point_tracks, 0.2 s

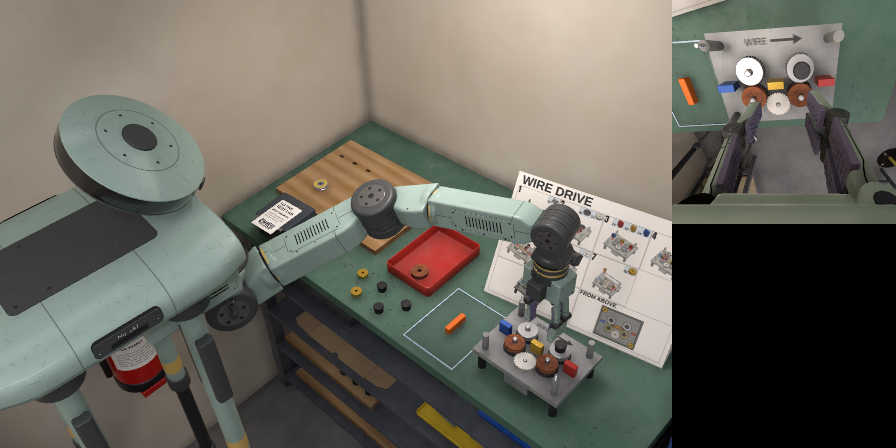R 410 192 1469, 10 74 66, 63 47 -62, 50. Camera 1335, -10 -74 -66
0: (548.2, 277.9, 1.390)
1: (528.8, 310.6, 1.491)
2: (557.2, 330.0, 1.447)

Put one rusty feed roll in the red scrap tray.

0: (552.4, 296.3, 1.384)
1: (534.3, 326.8, 1.487)
2: (560.0, 348.9, 1.440)
